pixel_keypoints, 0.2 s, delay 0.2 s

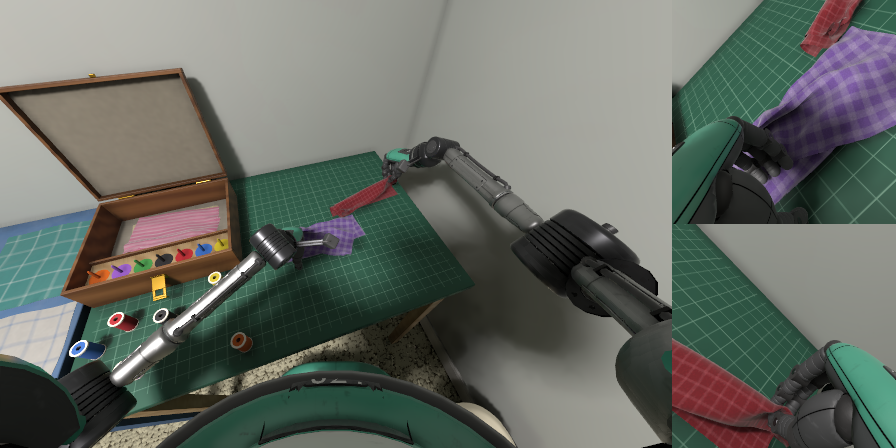R 177 -154 750, -7 51 86, -54 -75 40, 0, tips 16 40 124, 21 55 125, 4 54 125, -12 49 122, -27 51 109. L -98 90 604, 3 67 75, 10 74 -66, 39, tips 15 -21 124, 21 -73 126, 4 -75 126, -12 -74 122, -27 -76 110. Base. Head 0 48. Camera 550, 0 -61 -79

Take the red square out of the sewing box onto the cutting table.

R563387500t500506498i500496499m500499500r500500500l500500500 L455493465463560454463520486t500513500i500486500m500488500r500486500l500488500 B500500500
